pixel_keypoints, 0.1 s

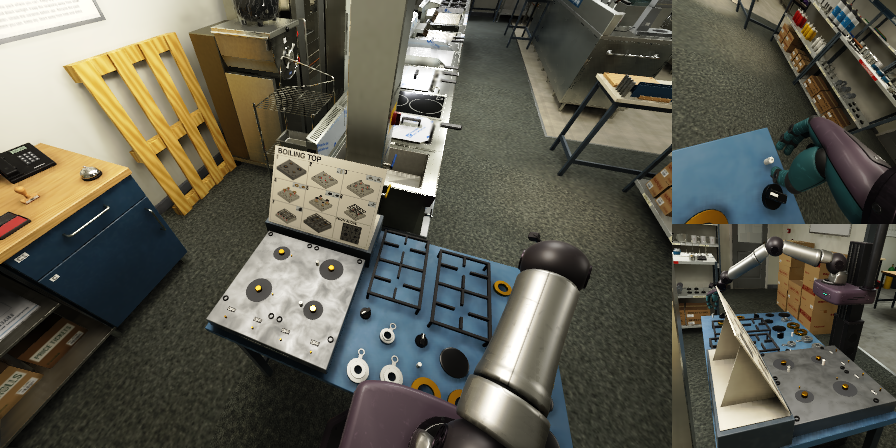R 736 191 913, -1 66 75, 94 -24 23, 25, tips 16 27 124, 24 67 126, 6 67 125, -10 40 66, -21 39 60. Base. Camera 886, 0 -66 -75

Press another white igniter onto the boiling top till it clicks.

R727555517699586514711579516t500500500i500500500m500500500r500500500l500500500 B500500500
